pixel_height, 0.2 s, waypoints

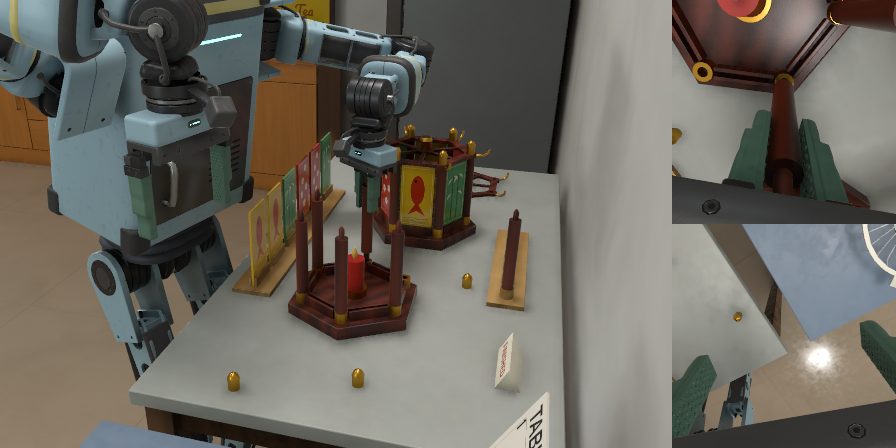R -172 318 736, 0 100 0, -54 0 -84, 110. L 61 519 1233, 0 100 0, -64 0 77, 21. Base. Camera 690, 0 42 91, 100 0 0

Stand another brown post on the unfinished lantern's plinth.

R186208372500500500500 L366205165500500500479 B500500500
